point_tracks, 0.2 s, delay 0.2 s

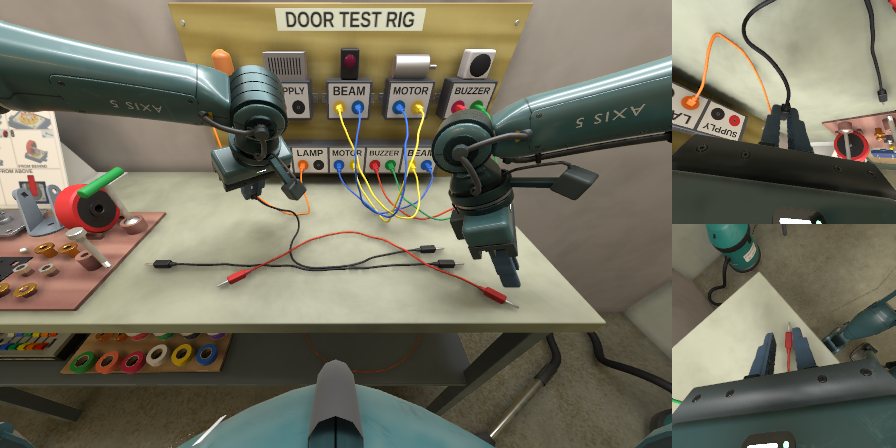R 256 69 336, 51 80 32, -48 57 -67, 24. L -165 -65 445, -36 35 86, -77 40 -49, 11. Base. Head 0 40. Camera 334, 0 -77 -64
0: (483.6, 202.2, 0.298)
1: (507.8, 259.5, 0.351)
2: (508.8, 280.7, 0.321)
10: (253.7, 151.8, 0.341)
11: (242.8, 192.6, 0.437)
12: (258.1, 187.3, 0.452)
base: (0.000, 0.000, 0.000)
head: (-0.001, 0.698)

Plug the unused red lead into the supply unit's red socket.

0: (483.8, 202.1, 0.298)
1: (507.8, 259.4, 0.351)
2: (508.8, 280.6, 0.321)
10: (263.7, 140.0, 0.372)
11: (263.7, 176.6, 0.481)
12: (273.2, 174.9, 0.487)
head: (-0.003, 0.697)
